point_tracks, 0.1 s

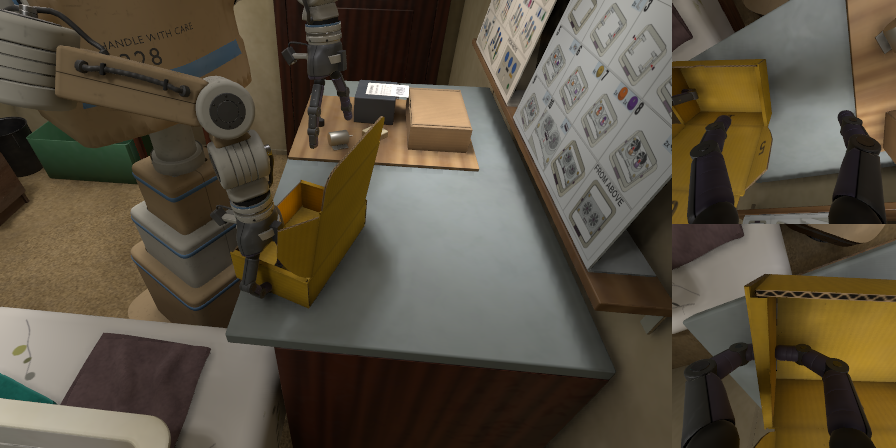R -102 97 673, 12 78 62, 45 -60 67, 4, tips 0 -24 130, 0 -3 127. L -8 -187 750, 8 83 56, 44 -53 72, 126, tips 0 74 146, 0 -73 147. Base. Camera 535, 1 -74 -67
0: (258.5, 225.2, 0.599)
1: (271.2, 284.7, 0.665)
2: (279.0, 274.9, 0.681)
3: (0.000, -0.024, 0.130)
4: (0.000, -0.003, 0.127)
10: (324.9, 57.9, 0.683)
11: (347.0, 112.1, 0.803)
12: (312.3, 139.3, 0.697)
13: (0.000, 0.074, 0.146)
14: (0.000, -0.073, 0.147)
base: (0.000, 0.000, 0.000)

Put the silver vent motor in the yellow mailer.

0: (258.1, 223.3, 0.604)
1: (271.2, 281.7, 0.671)
2: (277.8, 273.6, 0.685)
3: (0.000, -0.008, 0.124)
4: (0.000, -0.024, 0.104)
10: (325.3, 58.4, 0.690)
11: (345.2, 112.1, 0.808)
12: (315.7, 138.2, 0.709)
13: (0.000, 0.063, 0.146)
14: (0.000, -0.062, 0.147)
